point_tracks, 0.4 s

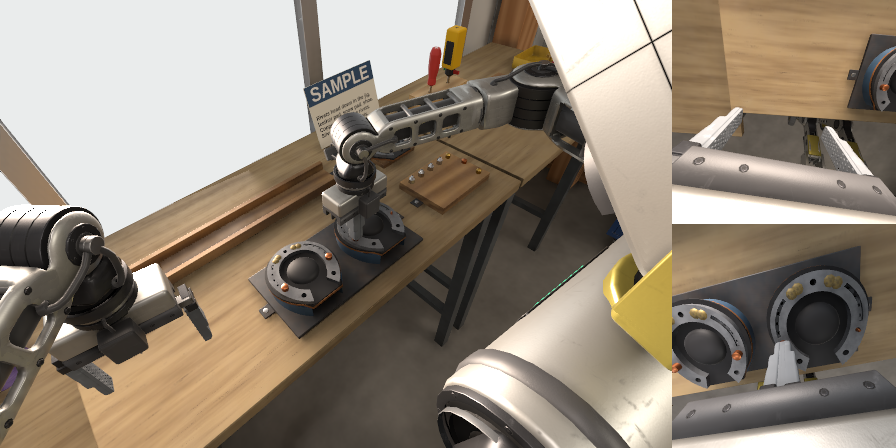R 38 15 691, 5 69 72, 75 -50 43, 0. L -220 161 440, 6 70 72, 84 -42 33, 110. Base. Camera 582, -6 -69 -72
0: (354.0, 182.9, 0.604)
1: (351.0, 233.5, 0.687)
2: (358.5, 228.2, 0.695)
10: (104.3, 301.2, 0.354)
11: (206.4, 326.7, 0.462)
12: (98.9, 384.1, 0.419)
base: (0.000, 0.000, 0.000)

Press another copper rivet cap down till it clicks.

0: (354.1, 180.4, 0.603)
1: (351.8, 231.9, 0.684)
2: (359.4, 226.5, 0.693)
10: (103.9, 299.7, 0.357)
11: (205.7, 325.6, 0.464)
12: (98.7, 382.7, 0.421)
